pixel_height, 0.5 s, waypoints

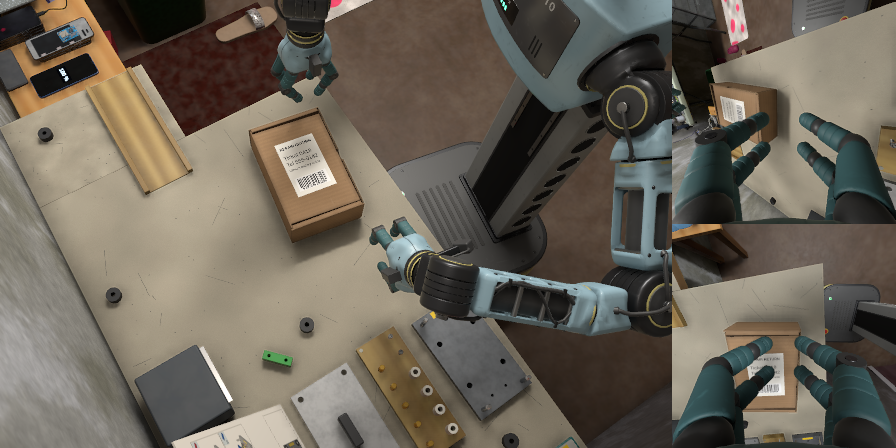R -6 957 671, -1 100 -1, 92 1 40, 22, tips 18 -19 131, 19 19 131, -19 19 131, -19 -19 131. L 138 971 366, -23 82 53, 33 57 -75, 30, tips 18 23 131, 19 -23 131, -19 -23 131, -19 23 131. Base. Camera 1114, 5 92 39, 100 -5 0

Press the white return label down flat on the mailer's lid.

R303069162501500499501t500499501i500500500m500500500r500500500 L388249142500500500500i500500500m500500500r500500500
